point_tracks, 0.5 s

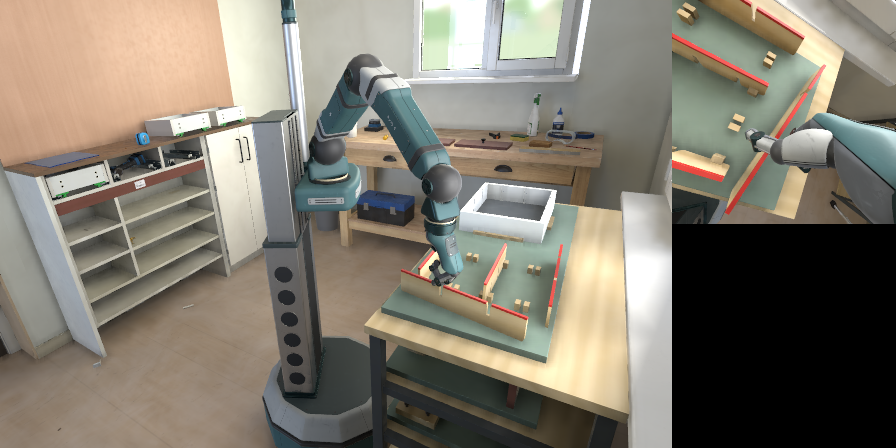R 215 119 913, -33 57 76, 54 77 -34, 0, tips 73 45 108, 21 65 126, 5 40 64. Base. Camera 588, -6 -92 -40
0: (457.7, 247.8, 0.822)
1: (425.8, 271.2, 0.916)
2: (431.1, 278.3, 0.909)
3: (0.073, 0.045, 0.108)
4: (0.021, 0.065, 0.126)
5: (0.005, 0.040, 0.064)
base: (0.000, 0.000, 0.000)

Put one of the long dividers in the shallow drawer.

0: (457.9, 263.2, 0.839)
1: (426.3, 284.7, 0.933)
2: (431.6, 291.8, 0.926)
5: (0.005, 0.039, 0.065)
